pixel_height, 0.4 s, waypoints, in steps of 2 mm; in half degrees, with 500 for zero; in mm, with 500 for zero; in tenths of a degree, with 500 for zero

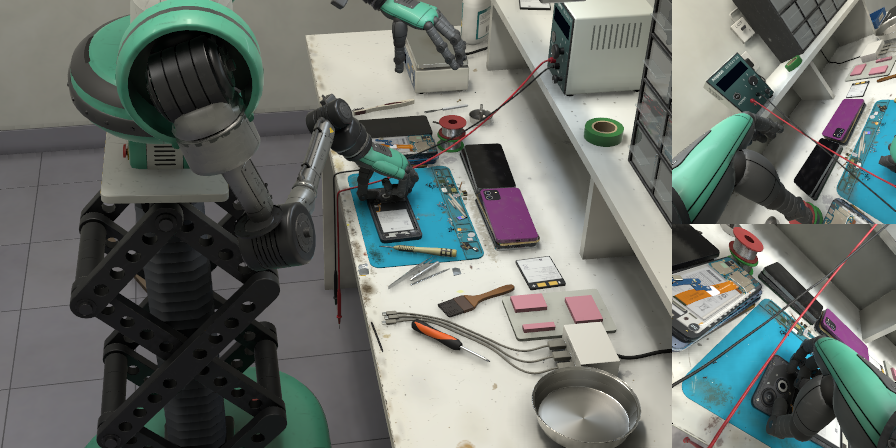R 81 1123 1656, 2 100 1, 98 -2 19, 21, tips 17 22 106, 17 72 108, 6 44 74, -10 40 66, -22 39 59. L 156 914 1783, 27 95 -15, -84 31 46, 96, tips 15 12 123, 21 -106 124, 4 -106 125, -13 -107 122, -28 -104 102. Base. Camera 1888, -1 58 81, 100 1 0

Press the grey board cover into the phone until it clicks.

R385199382499500500502t500499501i499501501m500500499r500500500l500500500 L426064487t500500500i500500500m500500500 B500500500
